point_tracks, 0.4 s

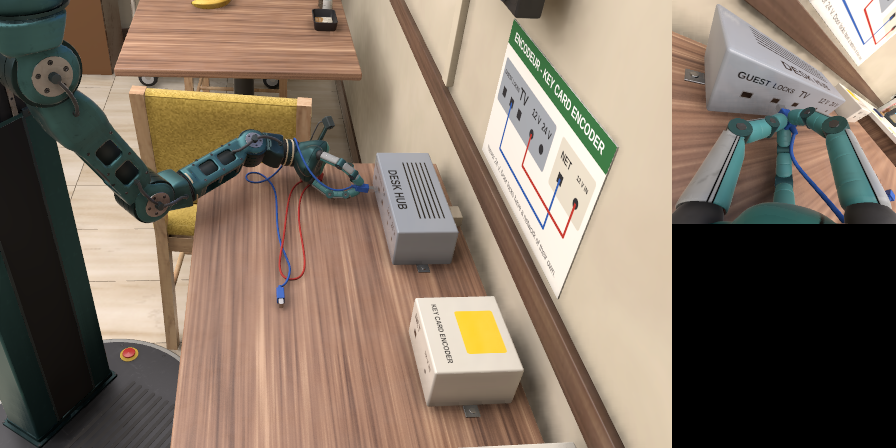R 45 -87 1409, 85 47 -23, -45 44 -78, 5, tips 0 -5 151, 12 7 152, -12 7 152. Base. Camera 855, 7 -78 -62
0: (308.9, 158.3, 1.436)
1: (358.3, 180.7, 1.419)
2: (353.4, 185.3, 1.399)
3: (0.000, -0.005, 0.151)
4: (0.012, 0.007, 0.152)
5: (-0.012, 0.007, 0.152)
base: (0.000, 0.000, 0.000)

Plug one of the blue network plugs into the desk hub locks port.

0: (311.8, 160.4, 1.431)
1: (362.8, 180.9, 1.422)
2: (357.8, 186.8, 1.398)
3: (0.000, 0.001, 0.148)
4: (-0.020, -0.005, 0.128)
5: (0.020, -0.002, 0.130)
